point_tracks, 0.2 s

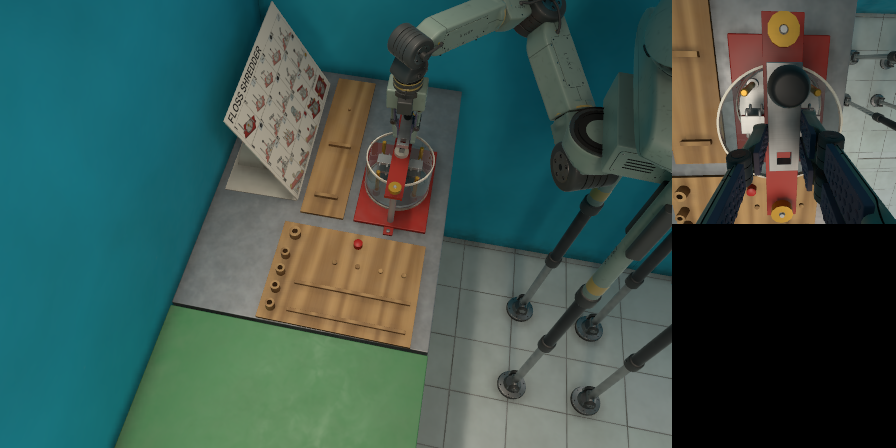R 160 -217 1343, 5 54 84, 98 14 -15, 28. Base. Camera 2009, 0 -54 -84
0: (406.3, 91.8, 1.243)
1: (393.6, 128.5, 1.347)
2: (414.0, 130.9, 1.340)
base: (0.000, 0.000, 0.000)

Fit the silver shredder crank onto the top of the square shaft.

0: (406.1, 93.8, 1.249)
1: (395.2, 130.4, 1.353)
2: (411.9, 132.4, 1.347)
